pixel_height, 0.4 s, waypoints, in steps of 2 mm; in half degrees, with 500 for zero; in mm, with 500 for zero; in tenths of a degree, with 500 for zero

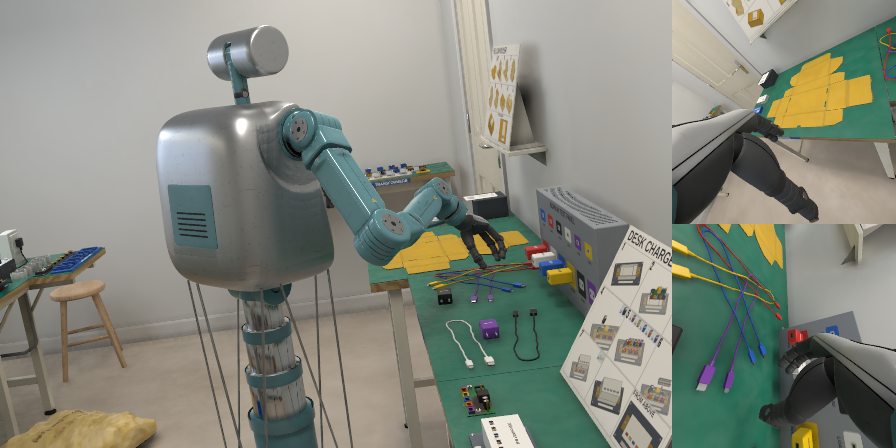R 304 519 1870, 32 91 -28, 68 -1 74, 60, tips 15 9 124, 24 85 125, 6 84 125. L -119 409 2296, 0 100 0, -71 0 -70, 96, tips 15 12 123, 21 -106 124, 4 -106 125. Base. Camera 1424, -3 20 98, 99 15 0

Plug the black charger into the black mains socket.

R464262449500555500499t500500500i500500500m500500500 L315208507 B500500500
